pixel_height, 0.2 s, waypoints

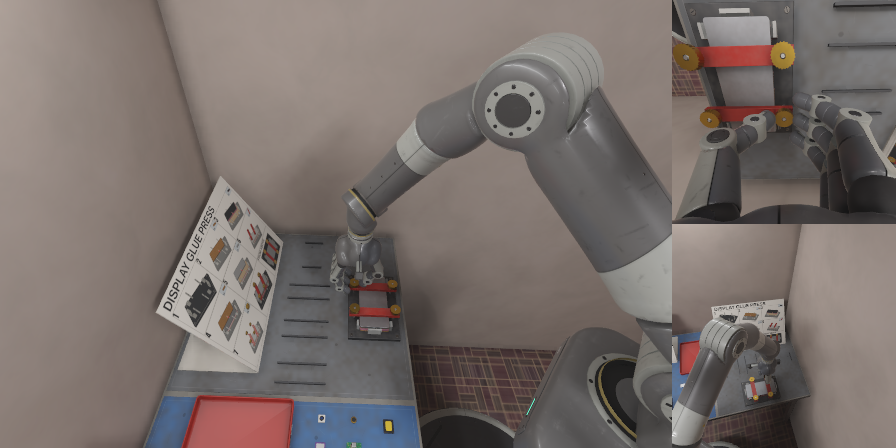R 73 739 540, 0 100 0, -100 0 10, 23, tips 0 -24 176, 30 20 178, 0 22 179, -30 20 178. Base. Camera 810, 2 70 72, 100 -3 0

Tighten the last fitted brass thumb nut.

R354279071500511500484t500507497i500499499m500496498r500499499 B500500500
